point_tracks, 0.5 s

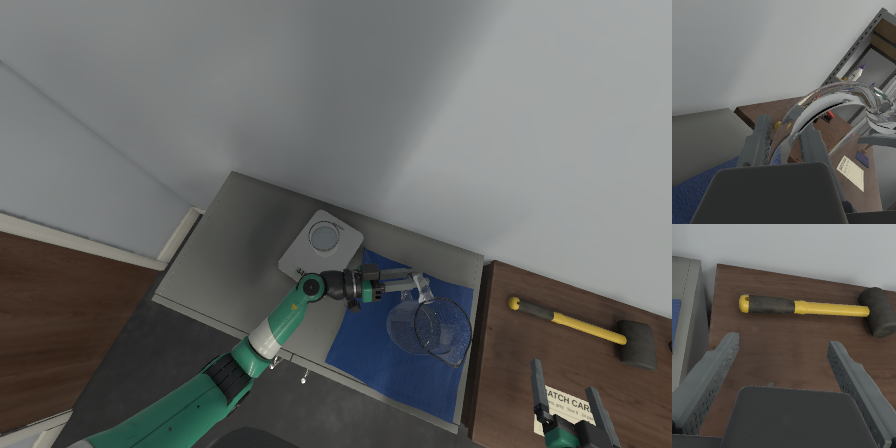R 446 307 457, 51 -40 76, 85 38 -37, 80. L 190 120 526, 100 -9 4, 8 48 -87, 23. Base. Head 20 69. Camera 1525, 0 -36 -93
0: (580.2, 448.7, 0.365)
1: (532.6, 363.8, 0.475)
2: (594.4, 395.8, 0.438)
10: (366.5, 281.4, 0.522)
11: (422.9, 282.8, 0.507)
12: (415.5, 269.8, 0.545)
base: (0.000, 0.000, 0.000)
head: (0.352, 1.199)

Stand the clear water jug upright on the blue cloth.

0: (580.6, 448.5, 0.365)
1: (532.8, 363.6, 0.475)
2: (594.6, 395.5, 0.438)
10: (366.9, 281.4, 0.538)
11: (419.6, 279.2, 0.533)
12: (416.2, 273.6, 0.551)
